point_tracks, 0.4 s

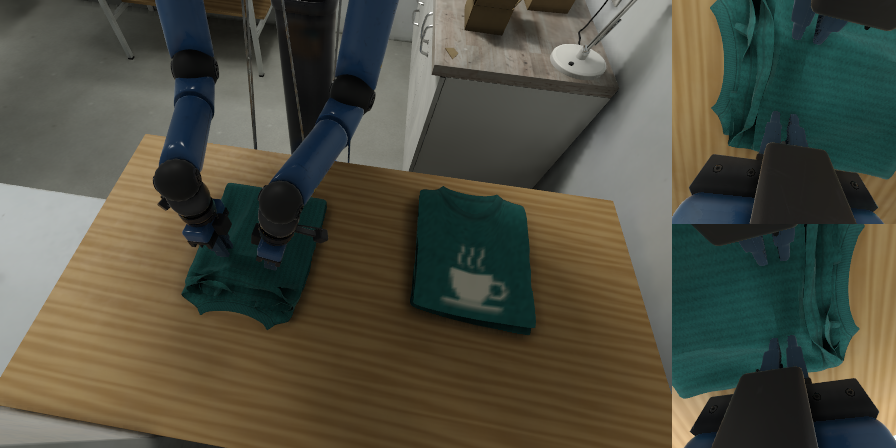R -257 55 799, 11 60 80, -19 80 -57, 12. L -144 82 787, -22 54 82, 19 -80 57, 13. Base. Camera 787, 3 -51 -86
0: (200.9, 214.8, 0.703)
1: (225.3, 241.2, 0.808)
2: (220.1, 253.1, 0.789)
10: (275.4, 232.2, 0.689)
11: (273.4, 253.4, 0.796)
12: (269.2, 265.8, 0.778)
base: (0.000, 0.000, 0.000)

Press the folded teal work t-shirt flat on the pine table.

0: (205.8, 221.4, 0.717)
1: (231.4, 249.9, 0.815)
2: (228.2, 257.2, 0.803)
10: (271.2, 236.2, 0.704)
11: (265.2, 258.9, 0.806)
12: (262.6, 266.3, 0.794)
